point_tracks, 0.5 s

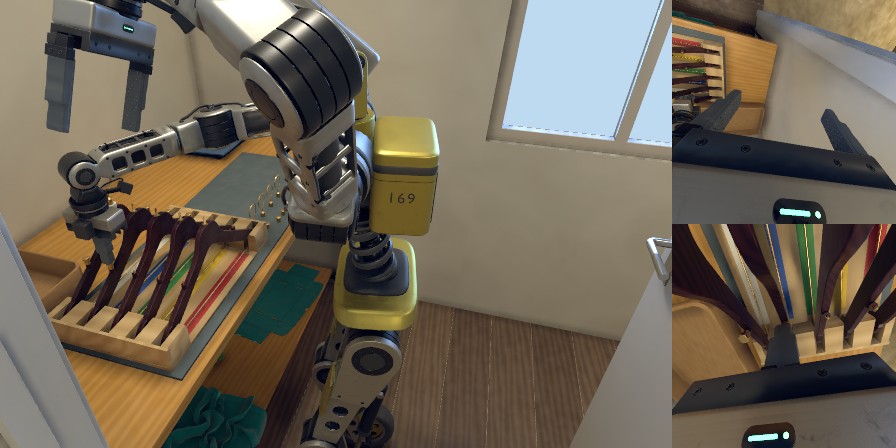R -490 72 1021, -1 83 56, 96 17 -23, 0. L -274 -120 550, -22 94 24, -21 19 -96, 110. Base. Camera 1166, 0 -83 -56
0: (91.2, 209.1, 0.955)
1: (102.6, 255.6, 1.024)
2: (110.5, 257.3, 1.019)
10: (109.3, 10.4, 0.522)
11: (54.1, 118.4, 0.488)
12: (132.7, 120.3, 0.613)
base: (0.000, 0.000, 0.000)

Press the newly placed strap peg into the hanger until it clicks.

0: (89.6, 205.4, 0.950)
1: (97.1, 251.4, 1.022)
2: (114.5, 255.1, 1.011)
10: (107.0, 10.6, 0.522)
11: (51.8, 118.8, 0.488)
12: (131.0, 120.6, 0.613)
